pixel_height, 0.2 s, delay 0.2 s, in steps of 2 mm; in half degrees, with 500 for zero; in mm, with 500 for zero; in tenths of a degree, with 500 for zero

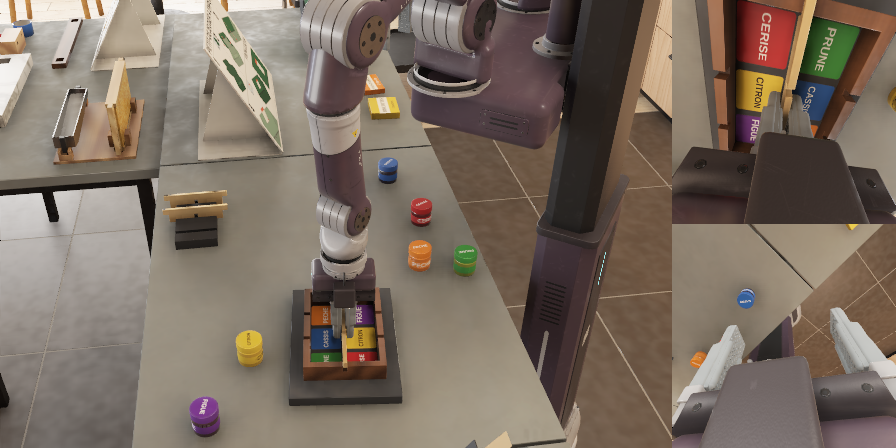R 114 625 1555, 0 100 0, 49 0 87, 94. L 3 863 929, -1 100 -1, -100 -1 -3, 10. Base. Camera 1707, -1 58 82, 100 1 0

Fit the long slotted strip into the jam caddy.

R393034541 L342328420500500500491 B500500500
